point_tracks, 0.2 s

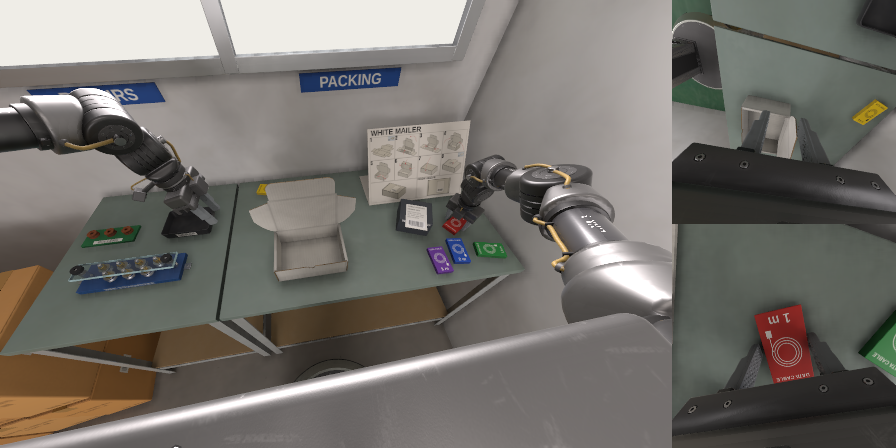R 478 -8 892, 13 51 85, 64 61 -47, 64. L -338 -29 615, 24 56 79, -16 -78 60, 40. Base. Head -10 52. Camera 714, 0 -61 -79
0: (466.0, 203.3, 0.790)
1: (445.8, 214.8, 0.912)
2: (464.6, 227.6, 0.872)
10: (177.0, 181.6, 0.520)
11: (213.8, 204.4, 0.633)
12: (210.2, 220.8, 0.597)
base: (0.000, 0.000, 0.000)
head: (-0.176, 0.909)

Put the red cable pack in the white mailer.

0: (465.9, 203.1, 0.790)
1: (445.9, 214.8, 0.911)
2: (464.4, 227.3, 0.872)
10: (177.0, 181.6, 0.520)
11: (213.8, 204.5, 0.633)
12: (210.1, 220.8, 0.597)
